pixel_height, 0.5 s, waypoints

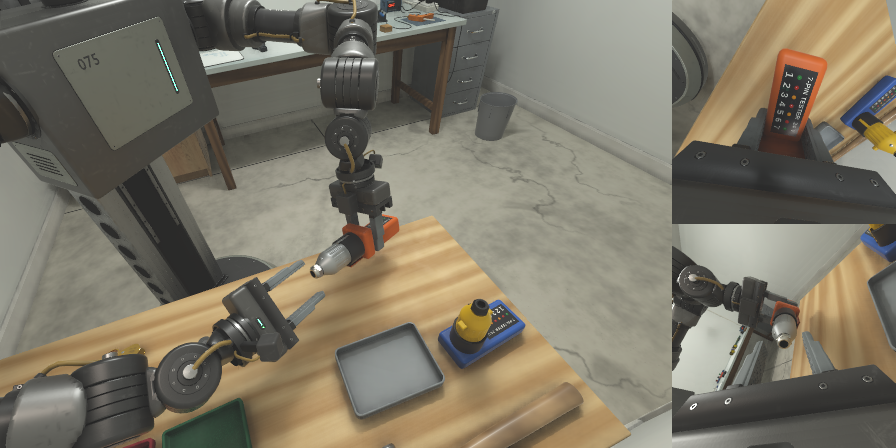R -77 432 311, 63 16 76, 50 67 -55, 50. L 30 471 433, 13 95 -30, 73 -29 -62, 46. Camera 554, -5 70 72, 100 7 0

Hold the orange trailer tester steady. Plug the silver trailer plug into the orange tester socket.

R274296154500500500500 L379238080510558494490
